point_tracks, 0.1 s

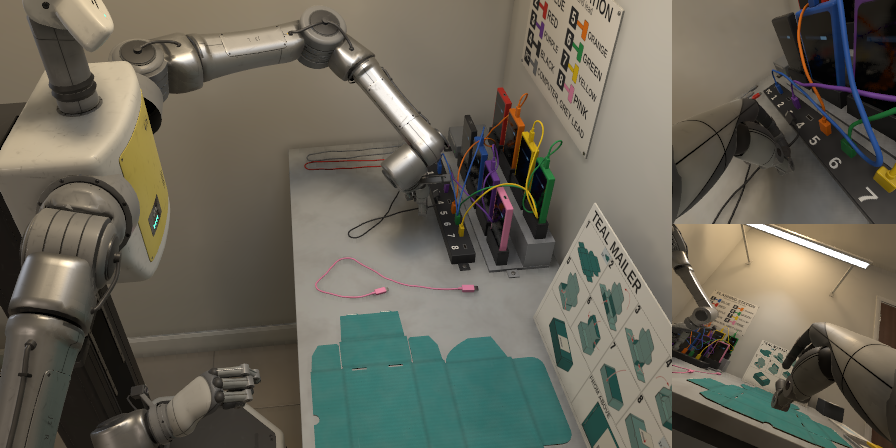R -139 278 1109, 83 6 55, 43 -70 -57, 9, tips 17 33 122, 18 68 124, 7 47 81, -11 44 71. L 210 -34 1554, 21 75 62, -11 65 -75, 0, tips 19 -47 122, 20 -57 124, 7 -47 70, -11 -45 62. Base. Camera 1025, -4 -76 -65
0: (186.8, 390.8, 1.043)
1: (250.9, 389.7, 1.118)
2: (257.0, 380.3, 1.101)
3: (0.017, 0.033, 0.122)
4: (0.018, 0.068, 0.124)
5: (0.007, 0.047, 0.081)
6: (-0.011, 0.044, 0.071)
10: (415.7, 168.5, 1.480)
11: (422.4, 211.4, 1.547)
12: (422.4, 206.1, 1.562)
13: (0.019, -0.047, 0.122)
14: (0.020, -0.057, 0.124)
15: (0.007, -0.047, 0.070)
16: (-0.011, -0.045, 0.062)
base: (0.000, 0.000, 0.000)

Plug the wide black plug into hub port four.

0: (186.7, 390.6, 1.043)
1: (250.8, 389.6, 1.118)
2: (256.8, 380.2, 1.101)
10: (409.3, 163.1, 1.470)
11: (416.2, 206.6, 1.537)
12: (416.3, 201.3, 1.552)
13: (0.024, -0.082, 0.100)
14: (0.028, -0.025, 0.096)
15: (0.007, -0.048, 0.068)
16: (-0.011, -0.045, 0.061)
